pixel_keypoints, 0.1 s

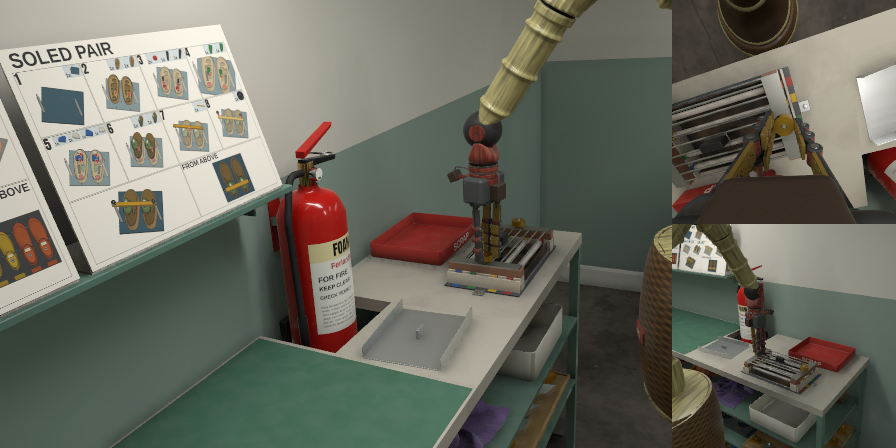R 337 61 1470, 9 94 32, -72 29 -64, 31. Base. Camera 645, -9 -94 -32

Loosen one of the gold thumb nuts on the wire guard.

R646462499654531503639545496 B500500500
